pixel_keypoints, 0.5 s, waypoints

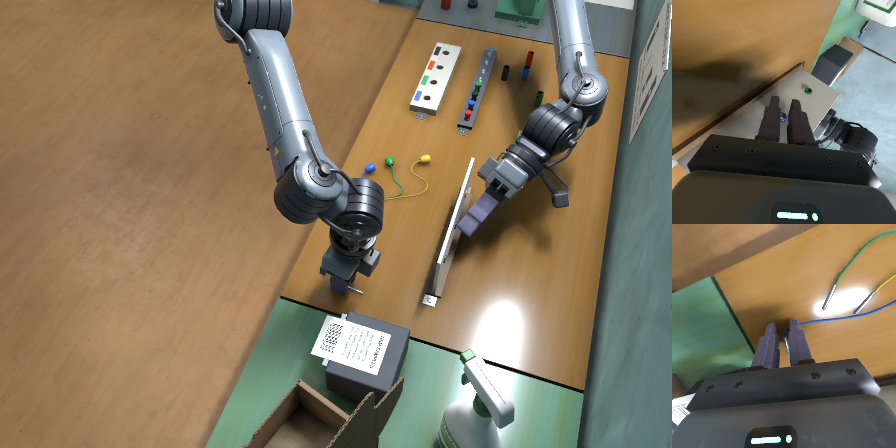R 12 94 1030, -9 55 83, 50 -69 52, 18. L 221 4 1041, -64 77 9, -23 -7 -97, 16. Camera 888, -3 -61 -79

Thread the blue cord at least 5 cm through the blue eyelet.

R514524500503589504508575495 L677420500
